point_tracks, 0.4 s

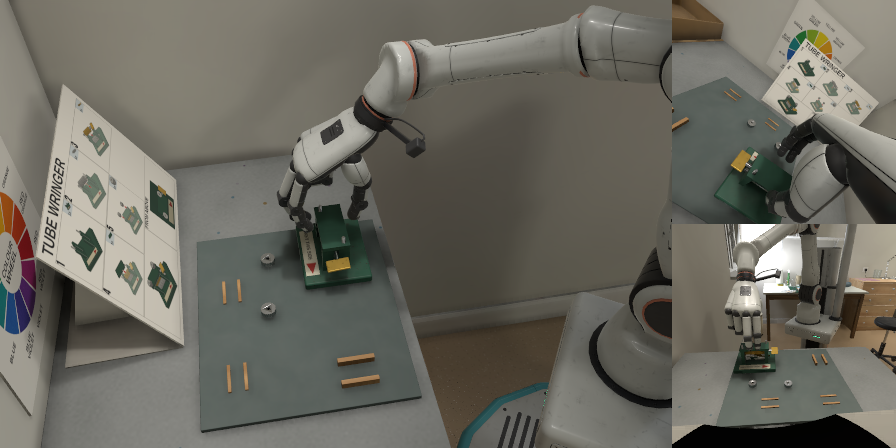R -11 -16 1152, 4 69 73, -98 16 -10, 61, tips 21 25 177, 34 107 178, 9 107 178, -14 57 92, -30 55 84. Base. Camera 934, -2 -70 -72
0: (325.3, 161.2, 1.065)
1: (351.5, 209.9, 1.156)
2: (305.5, 217.1, 1.148)
3: (0.021, 0.025, 0.177)
4: (0.034, 0.107, 0.178)
5: (0.009, 0.107, 0.178)
6: (-0.014, 0.057, 0.092)
7: (-0.030, 0.055, 0.084)
base: (0.000, 0.000, 0.000)

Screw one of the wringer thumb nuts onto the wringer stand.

0: (310.0, 151.8, 1.047)
1: (333.8, 200.7, 1.140)
2: (295.1, 210.8, 1.127)
3: (0.021, 0.031, 0.177)
4: (0.034, 0.102, 0.178)
5: (0.009, 0.100, 0.178)
6: (-0.014, 0.057, 0.094)
7: (-0.030, 0.056, 0.084)
